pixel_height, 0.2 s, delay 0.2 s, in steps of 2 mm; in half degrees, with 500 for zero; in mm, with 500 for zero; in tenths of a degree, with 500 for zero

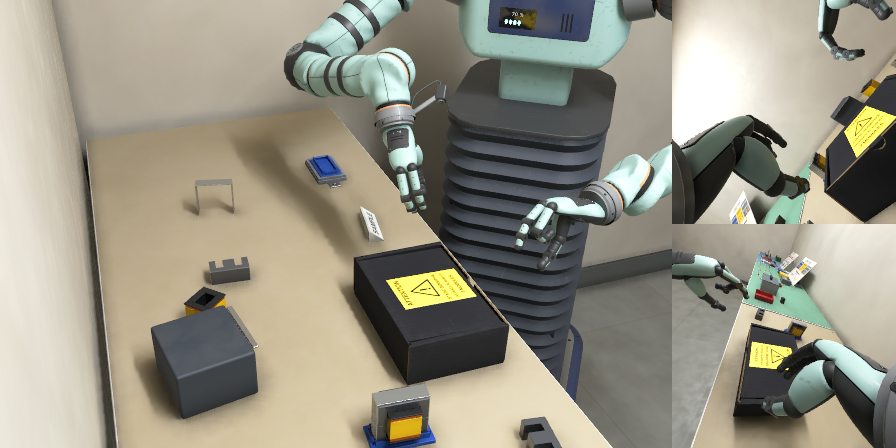R 129 585 1043, 34 94 -6, -21 1 -98, 36, tips 12 15 104, 18 63 106, 3 63 105. L 273 592 893, -55 68 -49, 65 71 27, 32, tips 13 -8 105, 13 -70 105, 6 -37 62. Base. Camera 1542, 0 52 86, 100 1 0

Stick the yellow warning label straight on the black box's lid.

done
